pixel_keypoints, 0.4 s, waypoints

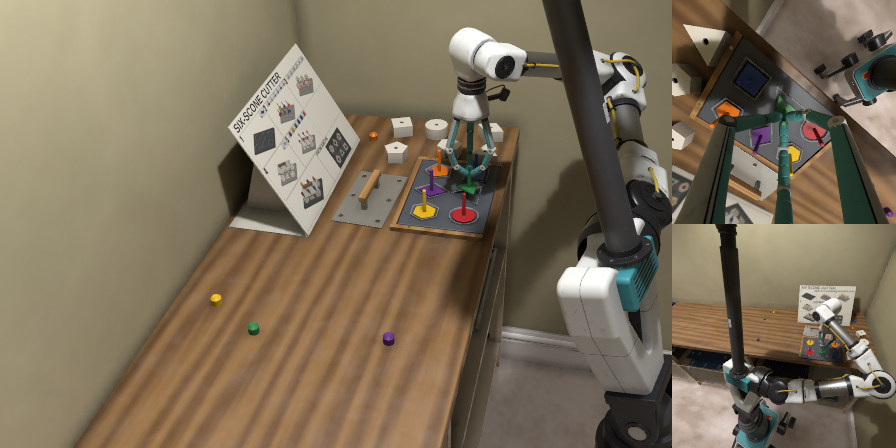R 299 -120 1806, 7 80 59, -14 60 -79, 5, tips 0 -9 199, 8 4 199, -7 4 199. Base. Camera 1074, -7 -80 -59

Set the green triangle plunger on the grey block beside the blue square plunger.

R633353500632419499632426502t500504498i496498498m504497498 B500501500
